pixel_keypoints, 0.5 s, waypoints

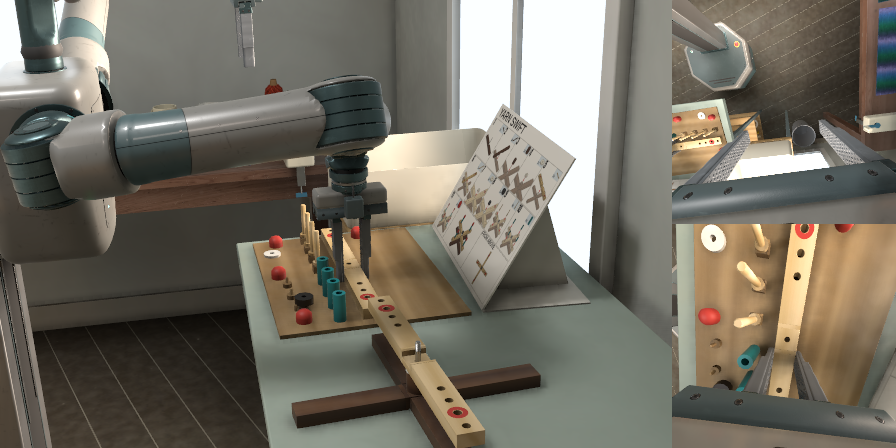R 31 91 1634, 4 94 34, 98 -11 17, 35. L -206 -384 2021, 4 94 34, -18 -33 93, 128. Base. Camera 673, -4 -94 -34

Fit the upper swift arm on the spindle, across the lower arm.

R512448489503543490527539489 L406170500407243500413258500 B500500500
